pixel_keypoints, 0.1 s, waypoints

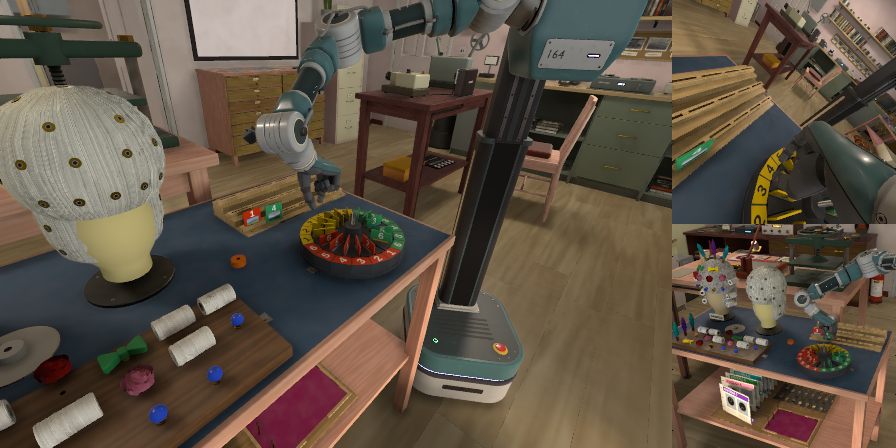R -46 -55 749, 2 82 57, 54 -49 69, 5, tips 15 32 124, 16 62 126, 6 43 69, -10 41 62, -21 39 57. Base. Camera 414, 4 -87 -50

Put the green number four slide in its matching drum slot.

R462386513463463509467453520t500500500i500500500m500499503r500500502l500500502 B500500500
